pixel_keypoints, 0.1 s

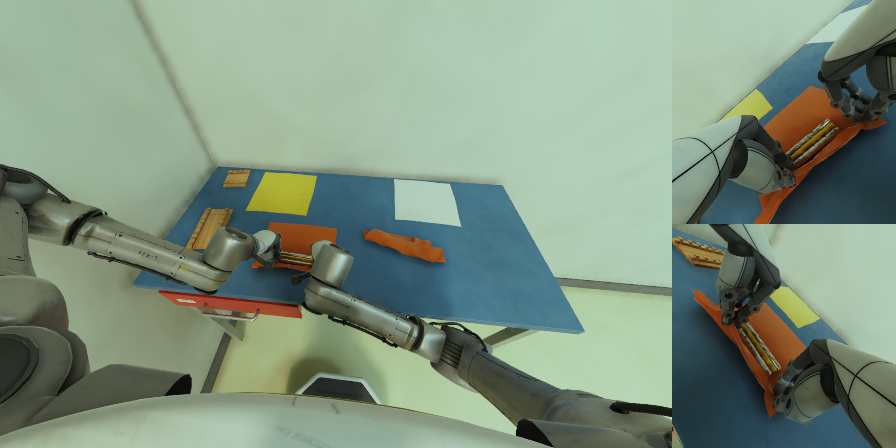R -47 140 704, 1 64 77, -24 -74 63, 0, tips 18 44 133, 25 60 135, 6 60 134, -11 56 132. L -193 112 710, -1 66 75, -27 72 -64, 0, tips 17 -42 136, 26 -55 136, 6 -57 136, -11 -52 132. Base. Head 6 50. Camera 795, 0 -64 -77

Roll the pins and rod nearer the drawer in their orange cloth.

R482526504485564500483556501t501510496i499494498m500497499r500500500 L431509511438550505441543506t502480493i497511497m500506497r500500500 E500500
